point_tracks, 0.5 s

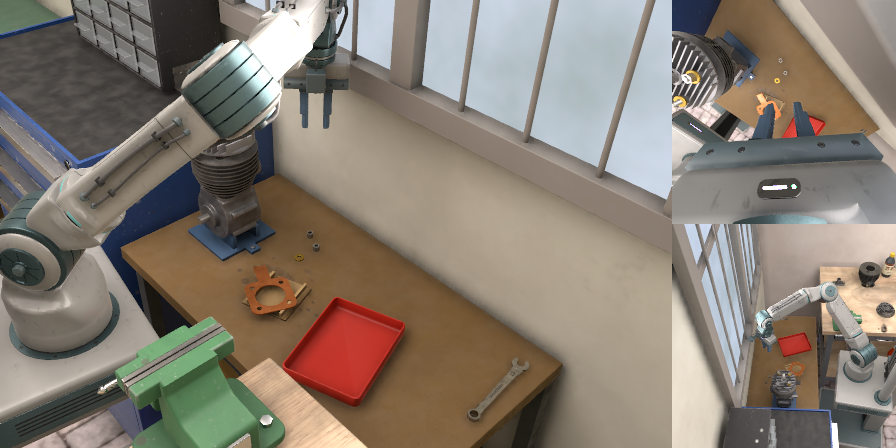R -37 -187 1276, -3 78 62, 100 2 2, 27. Base. Camera 943, 2 -79 -61
0: (315.5, 57.4, 1.201)
1: (301.7, 118.8, 1.275)
2: (327.6, 119.4, 1.276)
base: (0.000, 0.000, 0.000)

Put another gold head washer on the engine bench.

0: (267.7, 25.8, 1.171)
1: (256.2, 88.3, 1.252)
2: (283.2, 93.7, 1.240)
